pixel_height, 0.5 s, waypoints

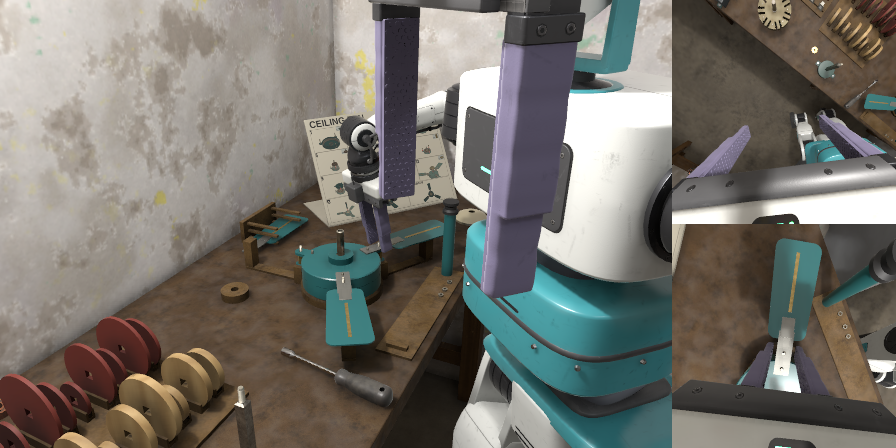R 79 541 1095, 17 98 11, 53 0 -85, 40. L 60 134 302, 0 100 0, -30 0 95, 128. Base. Camera 626, -1 41 91, 100 3 0

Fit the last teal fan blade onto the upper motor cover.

R351223116497488504500 L442216493 B500500500
